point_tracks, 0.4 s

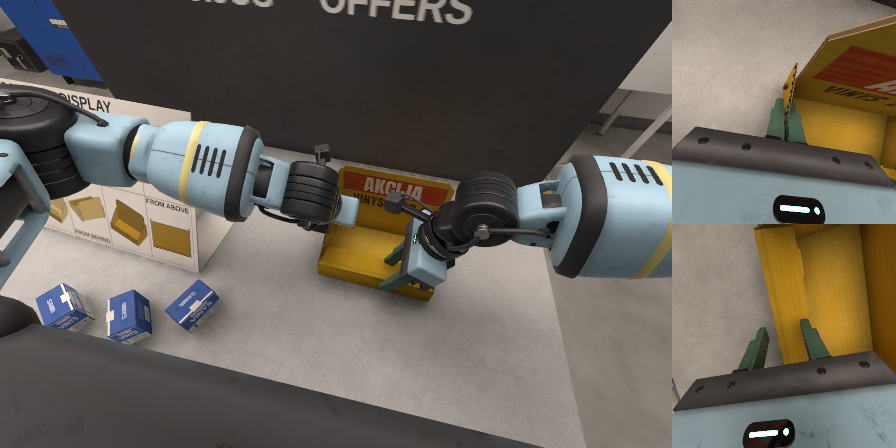R 96 87 493, -40 51 76, 27 -73 63, 45. L -4 -19 572, 15 10 98, 96 23 -17, 2. Base. Head 12 52. Camera 1298, 0 -61 -79
0: (433.9, 241.0, 0.402)
1: (385.9, 287.4, 0.473)
2: (391.2, 256.9, 0.514)
10: (321.8, 204.0, 0.454)
11: (338.1, 215.1, 0.570)
12: (327.8, 212.7, 0.574)
base: (0.000, 0.000, 0.000)
head: (0.208, 0.909)

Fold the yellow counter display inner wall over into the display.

0: (430.4, 235.8, 0.428)
1: (385.2, 285.6, 0.487)
2: (389.0, 261.1, 0.530)
10: (321.9, 205.9, 0.455)
11: (337.9, 216.7, 0.571)
12: (328.8, 214.5, 0.575)
